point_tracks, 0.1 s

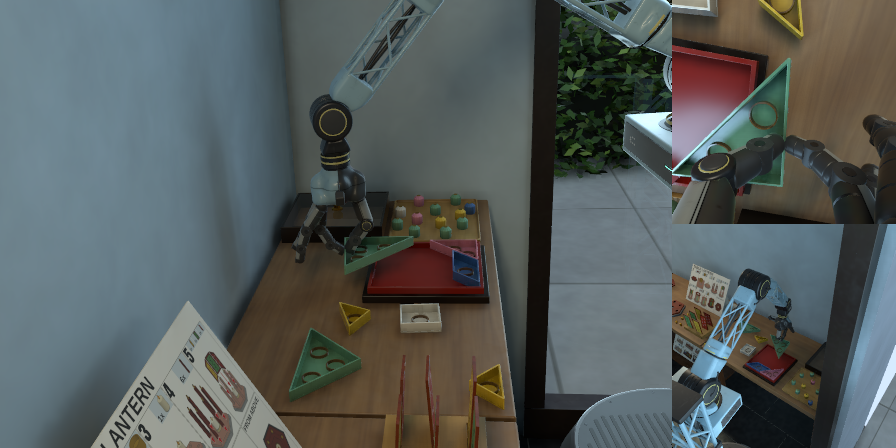R 19 44 1661, 10 92 37, -99 9 5, 0, tips 0 -11 175, 30 95 176, 0 9 177, -30 104 173. Base. Camera 1551, -6 -93 -37
0: (337.9, 190.7, 1.617)
1: (348.5, 243.4, 1.661)
2: (339.1, 244.2, 1.662)
3: (0.000, -0.011, 0.175)
4: (0.030, 0.095, 0.176)
5: (0.000, 0.009, 0.177)
6: (-0.030, 0.104, 0.173)
base: (0.000, 0.000, 0.000)

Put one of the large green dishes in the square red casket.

0: (353.8, 190.5, 1.610)
1: (365.3, 244.0, 1.649)
2: (356.2, 244.1, 1.655)
3: (0.000, 0.008, 0.166)
4: (0.030, 0.094, 0.176)
5: (0.000, -0.019, 0.161)
6: (-0.030, 0.108, 0.170)
